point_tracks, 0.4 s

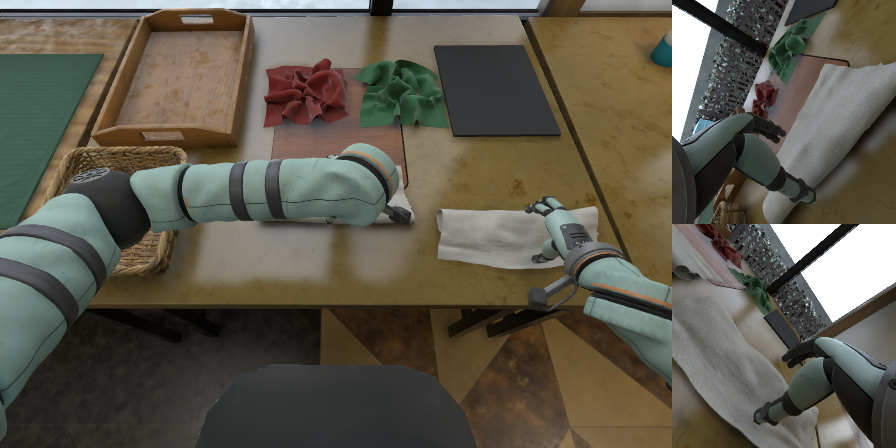R 334 17 552, 11 13 99, 0 -99 13, 70, tips 12 -2 105, 18 81 105, 4 81 106. L -8 -49 567, -26 45 86, -1 89 -46, 76, tips 12 5 105, 18 -84 106, 3 -83 105. Base. Head 0 52. Camera 542, 0 -46 -89
0: (579.2, 223.8, 0.433)
1: (536.5, 259.9, 0.546)
2: (532.3, 206.4, 0.558)
3: (0.012, -0.002, 0.105)
4: (0.018, 0.081, 0.105)
5: (0.004, 0.081, 0.106)
10: (351.3, 150.4, 0.464)
11: (330.0, 219.2, 0.545)
12: (330.6, 172.1, 0.589)
13: (0.012, 0.005, 0.105)
14: (0.018, -0.084, 0.106)
15: (0.003, -0.083, 0.105)
base: (0.000, 0.000, 0.000)
head: (0.000, 0.899)

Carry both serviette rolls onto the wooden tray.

0: (578.0, 206.2, 0.440)
1: (542.1, 252.8, 0.545)
2: (534.1, 200.5, 0.566)
3: (0.013, -0.002, 0.105)
4: (0.018, 0.081, 0.106)
10: (351.2, 152.1, 0.468)
11: (329.9, 220.1, 0.548)
12: (330.6, 173.4, 0.592)
14: (0.018, -0.083, 0.106)
head: (-0.001, 0.899)
